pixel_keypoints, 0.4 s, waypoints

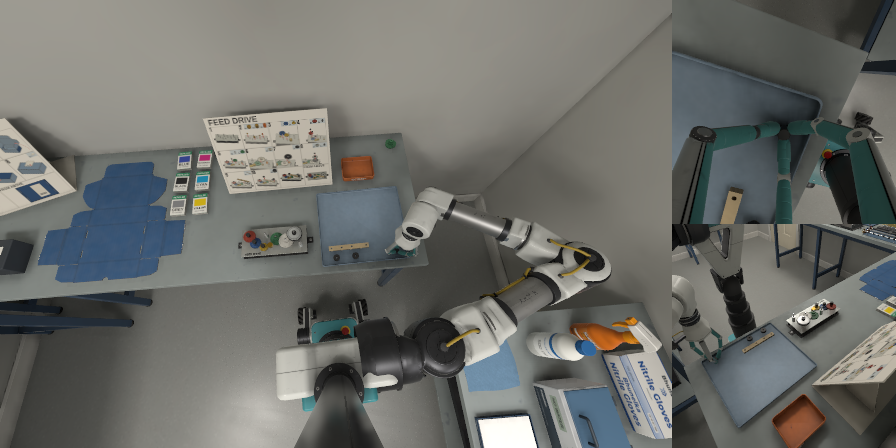R 226 96 1001, 0 36 93, -11 93 -35, 10, tips 0 -12 199, 10 6 199, -10 6 199. Base. Camera 1789, -1 -36 -93

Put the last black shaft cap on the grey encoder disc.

R563511430556524436556532440t500507498i490494496m511494496 B500500500
